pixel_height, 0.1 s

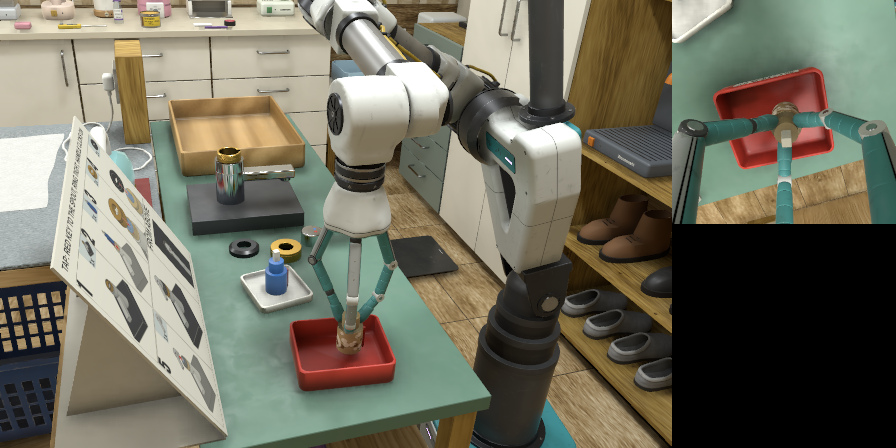R 43 516 673, 0 100 0, 85 0 -53, 18, tips 0 -13 199, 14 9 199, -14 9 199. Base. Camera 585, 2 48 88, 100 -5 0

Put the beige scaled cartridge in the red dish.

R348326053500500500485t500514496i478490491m521489492 B500500500
